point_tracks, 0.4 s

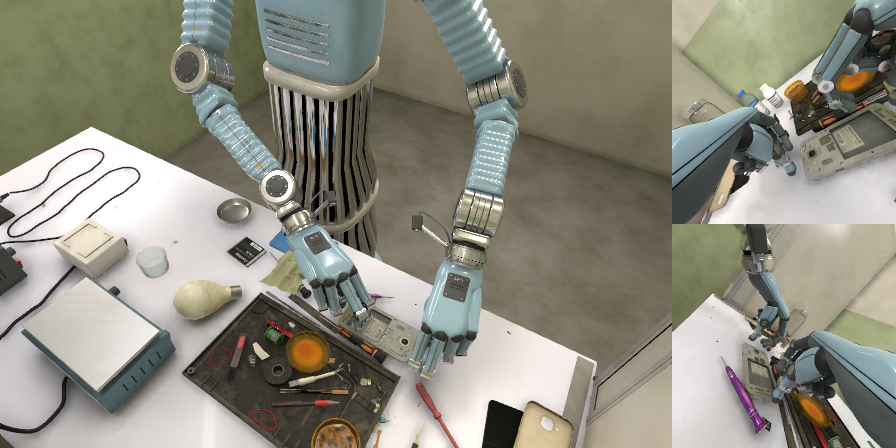R 21 151 740, 13 84 52, 52 39 -76, 35, tips 16 64 127, 25 115 127, 6 115 127, -9 63 72, -20 61 63. L 153 212 701, -2 69 72, 36 -67 65, 23, tips 16 -69 128, 25 -108 127, 7 -109 127, -9 -63 71, -21 -60 63. Camera 679, 2 -69 -72
0: (338.5, 253.7, 0.678)
1: (339.0, 299.9, 0.761)
2: (355.6, 316.7, 0.719)
3: (0.016, 0.064, 0.127)
4: (0.025, 0.115, 0.127)
5: (0.006, 0.115, 0.127)
6: (-0.009, 0.063, 0.072)
7: (-0.020, 0.061, 0.063)
10: (439.7, 310.5, 0.614)
11: (428.2, 338.1, 0.715)
12: (422.8, 360.3, 0.687)
13: (0.016, -0.069, 0.128)
14: (0.025, -0.108, 0.127)
15: (0.007, -0.109, 0.127)
16: (-0.009, -0.063, 0.071)
17: (-0.021, -0.060, 0.063)

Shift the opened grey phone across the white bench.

0: (339.1, 260.6, 0.689)
1: (339.5, 305.4, 0.772)
2: (356.0, 322.2, 0.730)
7: (-0.020, 0.061, 0.062)
10: (435.3, 313.8, 0.625)
11: (424.7, 340.6, 0.726)
12: (419.2, 362.4, 0.698)
14: (0.026, -0.108, 0.127)
16: (-0.009, -0.063, 0.072)
17: (-0.020, -0.060, 0.062)
